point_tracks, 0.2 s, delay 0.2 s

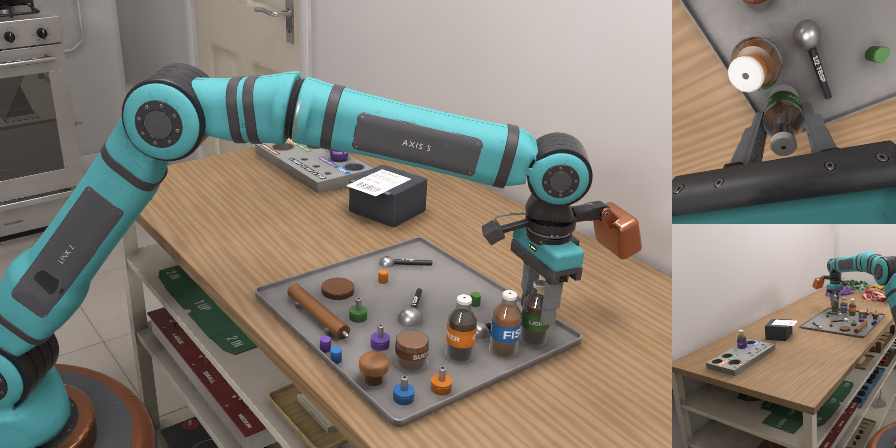R 303 125 1154, 0 90 44, -35 -41 84, 41. Base. Camera 680, 0 -90 -44
0: (547.3, 235.1, 1.101)
1: (549.2, 316.9, 1.128)
2: (526.0, 296.4, 1.179)
base: (0.000, 0.000, 0.000)

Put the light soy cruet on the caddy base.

0: (524.0, 192.0, 1.133)
1: (524.4, 270.7, 1.165)
2: (506.8, 256.0, 1.207)
